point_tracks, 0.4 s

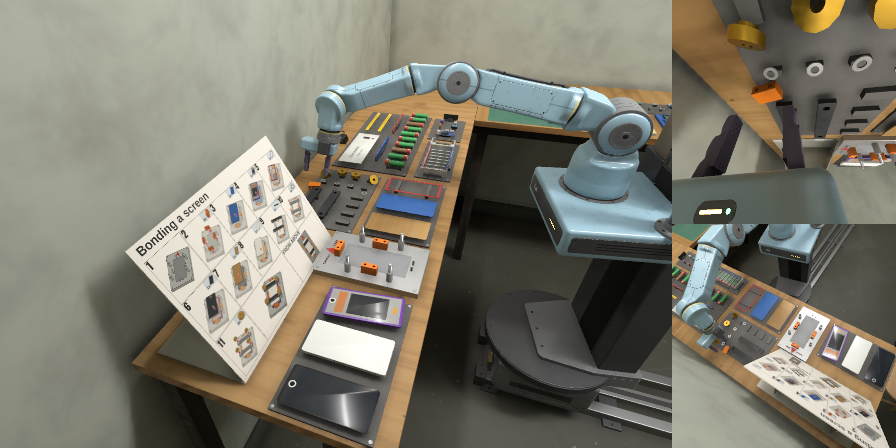R -35 -158 1152, -15 90 42, 94 26 -21, 50. Base. Camera 619, -3 -80 -60
0: (328.8, 129.5, 1.102)
1: (312.1, 167.2, 1.160)
2: (334.1, 172.5, 1.145)
base: (0.000, 0.000, 0.000)

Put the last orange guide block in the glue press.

0: (328.1, 132.6, 1.106)
1: (312.2, 170.2, 1.163)
2: (332.9, 175.1, 1.149)
